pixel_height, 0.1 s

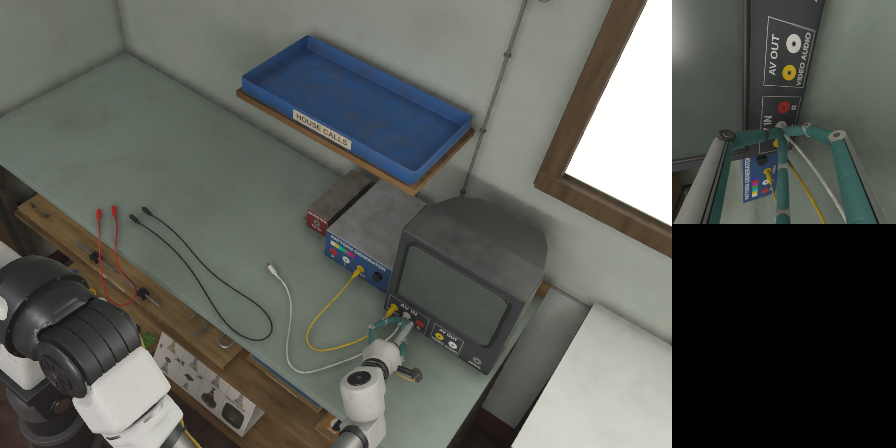R 253 1241 815, 39 39 83, -55 82 -13, 3, tips 0 -7 198, 8 3 198, -8 2 199. Base. Camera 1283, 6 74 67, 100 -8 0

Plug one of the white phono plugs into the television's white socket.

R401322043500500500514t500490502i506505501m494506501 B500500500
